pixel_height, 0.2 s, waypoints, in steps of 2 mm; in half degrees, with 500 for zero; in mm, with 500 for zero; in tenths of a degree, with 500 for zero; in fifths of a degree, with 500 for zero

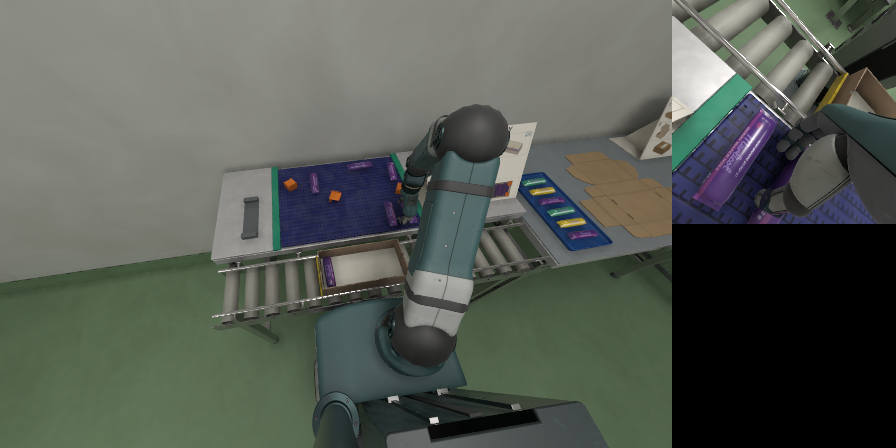R 261 709 546, -11 88 47, 9 48 -87, 51, tips 15 14 124, 21 79 125, 4 80 126. Base. Head -7 56. Camera 1610, 0 83 56, 100 0 0

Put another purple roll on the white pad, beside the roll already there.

R394211447497495501499t500500500m500501500 B500500500
